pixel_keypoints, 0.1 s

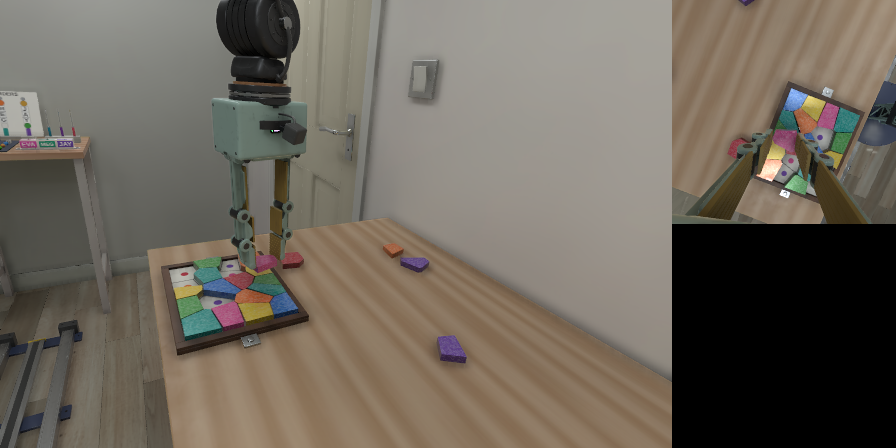R -125 42 619, -6 93 36, -74 21 -64, 44. Camera 356, 7 -93 -37

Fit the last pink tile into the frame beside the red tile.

R406433531422526524391537536
